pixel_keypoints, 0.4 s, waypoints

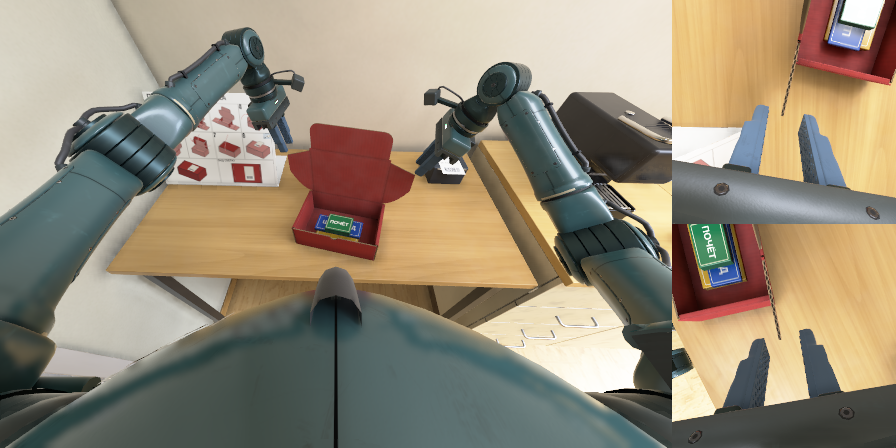R 210 -143 551, -34 44 83, 26 -81 53, 28. L -135 -215 597, 21 59 78, -25 80 -54, 28. Base. Head 0 52. Camera 1373, 0 -62 -79

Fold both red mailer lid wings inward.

R607377582572435574573421559 L436333555453402553457389541 B500500500 E500500
